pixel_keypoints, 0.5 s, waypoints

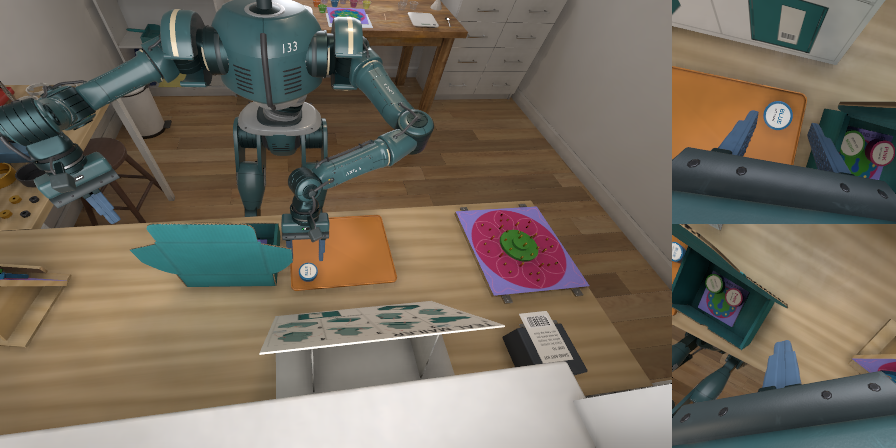R -469 -16 628, 12 71 69, -67 57 -47, 0. L -78 83 778, -5 81 58, -99 3 -12, 66. Base. Camera 774, 6 -59 -80

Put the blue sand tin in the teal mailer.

L471506549456560544487557546 B500500500
